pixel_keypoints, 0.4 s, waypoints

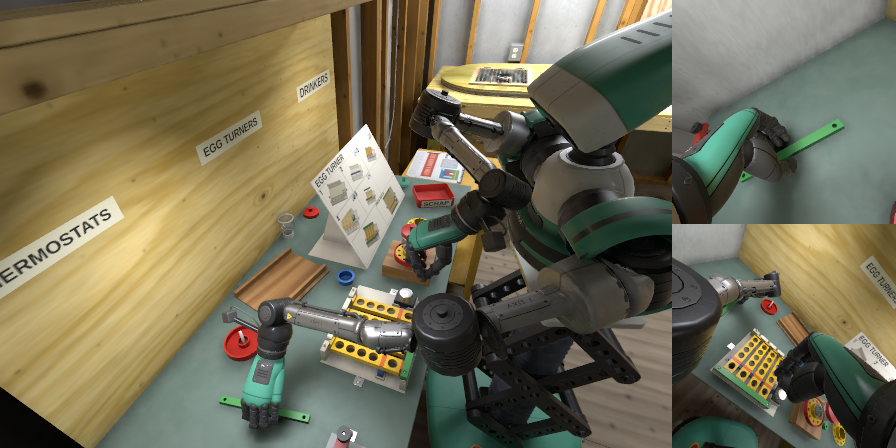R 173 99 668, 6 80 60, -96 -12 25, 0, tips 13 42 120, 20 47 124, 4 47 124, -13 51 122, -28 53 109. L -162 387 728, -4 79 62, 23 -60 77, 28, tips 15 -25 124, 21 -68 126, 4 -68 125, -12 -69 121, -28 -71 109. Base. Camera 754, -7 -80 -60

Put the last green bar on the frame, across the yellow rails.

R593501500594575499580573501t501491502i502503501m499503501r500500500l500500499 L418730505428757501420786508t500500500i500500500m500500500l500500500 B500500500
